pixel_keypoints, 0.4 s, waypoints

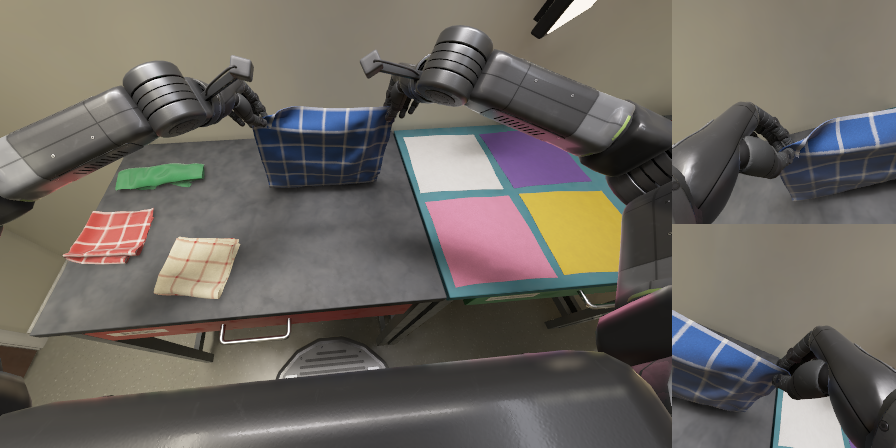R 115 -238 539, -13 31 94, 5 -95 32, 0, tips 16 39 125, 22 51 126, 5 47 125, -13 47 122, -28 49 110. L -157 -218 532, 36 22 91, 22 93 -31, 0, tips 16 -43 122, 21 -58 125, 4 -58 125, -13 -52 122, -27 -55 109. Base. Head -5 56. Camera 1411, 0 -55 -84

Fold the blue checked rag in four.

R579295492555371491554360492t501517494i498490496m500497498r500500500l500500500 L381322489427382492427374489t500491496i499509497m501503498r500500500l500500500 B500500500 E501500
